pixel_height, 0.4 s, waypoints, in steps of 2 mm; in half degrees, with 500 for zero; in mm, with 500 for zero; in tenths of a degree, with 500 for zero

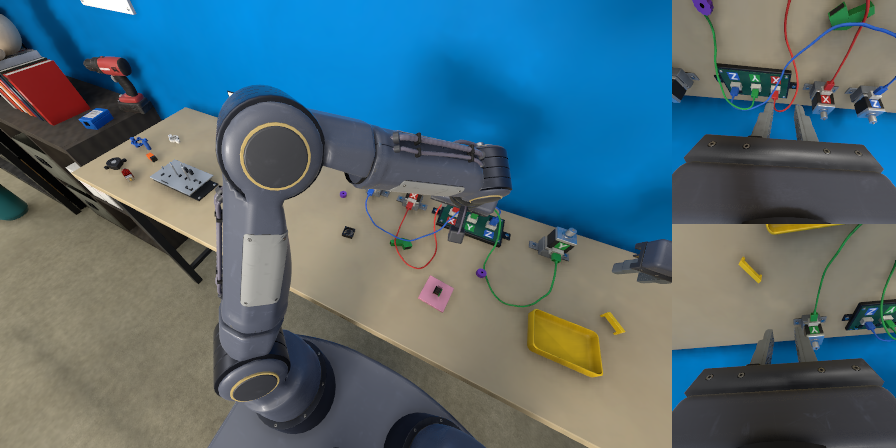R 567 445 230, 19 90 38, -89 0 46, 30. L 275 442 403, 26 83 49, -89 0 46, 30. Base. Camera 1458, 0 79 62, 100 0 0

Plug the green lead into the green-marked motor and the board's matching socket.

done
